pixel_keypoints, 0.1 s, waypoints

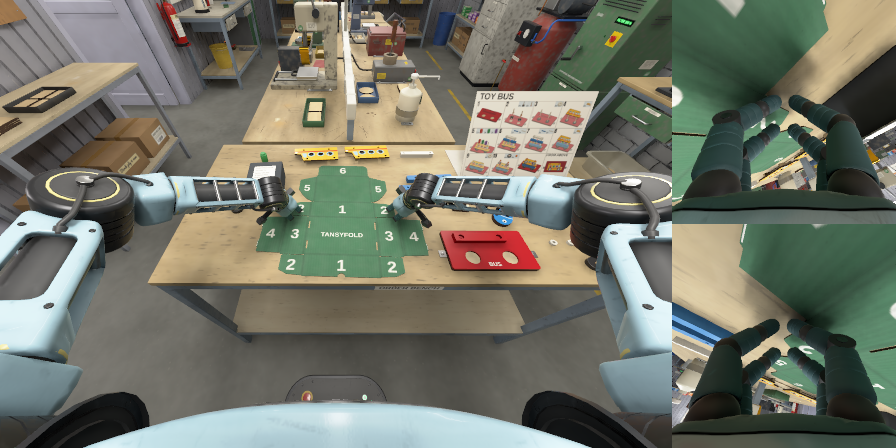R 214 -51 760, 0 13 99, -82 57 -7, 7, tips 19 -12 131, 19 11 131, -19 12 131, -19 -12 131. L -162 -58 766, 0 7 100, -71 -70 5, 6, tips 19 12 131, 19 -10 130, -19 -12 131, -19 12 131. Base. Head 0 52. Camera 1442, 0 -62 -79

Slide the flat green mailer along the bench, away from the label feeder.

R573475466566484472558493469t500500500i500506502m500500500r500500500 L441472467446479472454491468t500500500i500492502m500500500r500500500 B500500500 E500500
